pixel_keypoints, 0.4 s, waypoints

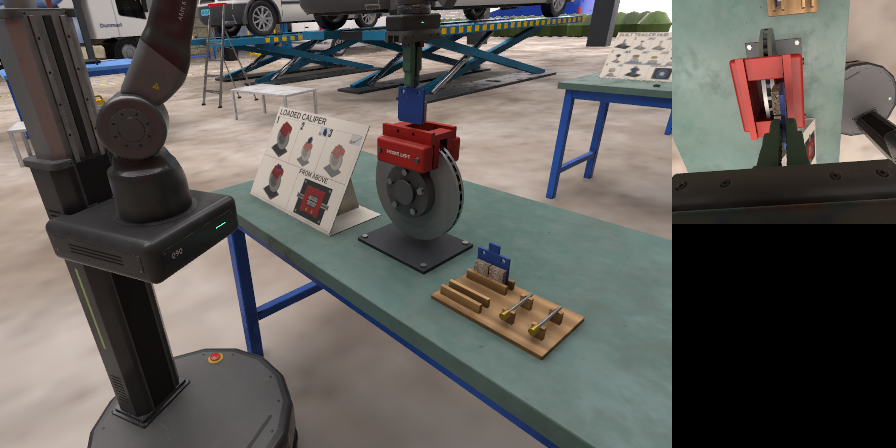R 156 -296 869, 4 90 43, -78 30 -55, 5. Camera 515, -4 -90 -44

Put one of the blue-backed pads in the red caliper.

R576218518577311516571313520
